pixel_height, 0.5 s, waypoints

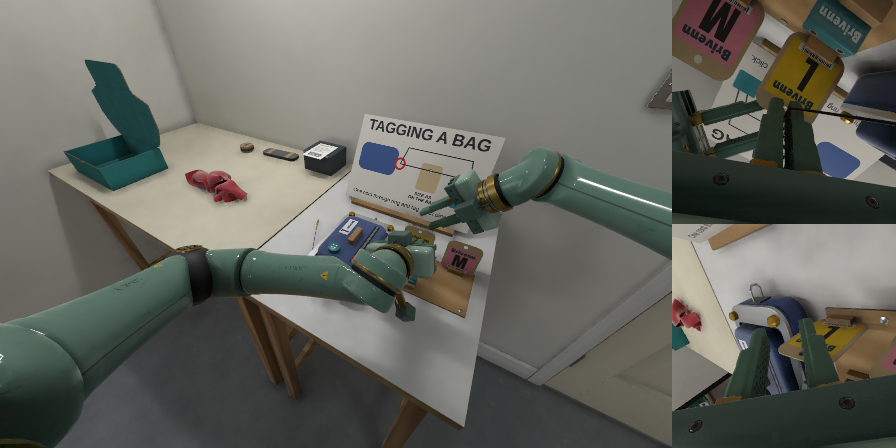R 209 345 441, -57 71 41, 59 70 -41, 26. L 166 365 377, 55 39 74, -83 33 45, 4. Base. Head 23 39. Camera 447, 0 63 77, 100 0 0

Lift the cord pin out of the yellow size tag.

R429217099498505502500 L416243082500500500497
